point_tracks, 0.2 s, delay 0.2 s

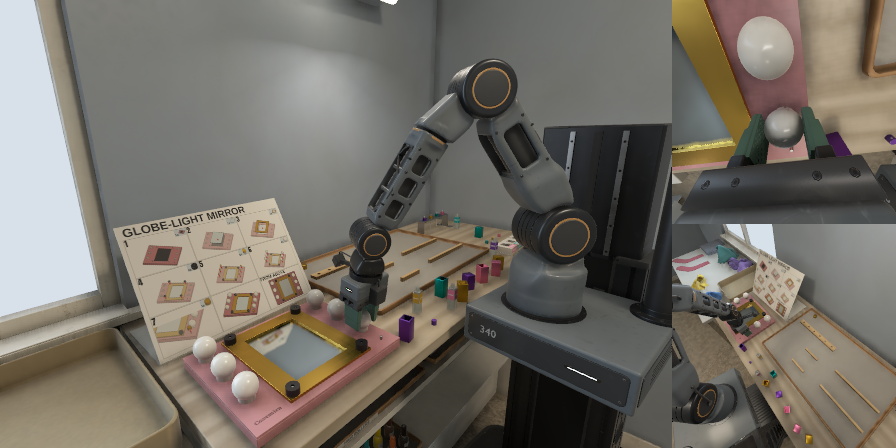R 55 204 775, -7 94 35, 72 -20 67, 42. Base. Camera 450, -3 -97 -25
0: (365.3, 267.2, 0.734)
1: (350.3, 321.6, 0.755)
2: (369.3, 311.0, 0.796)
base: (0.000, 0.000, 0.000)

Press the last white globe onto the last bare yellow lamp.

0: (365.4, 273.7, 0.738)
1: (352.0, 326.7, 0.763)
2: (368.0, 317.6, 0.798)
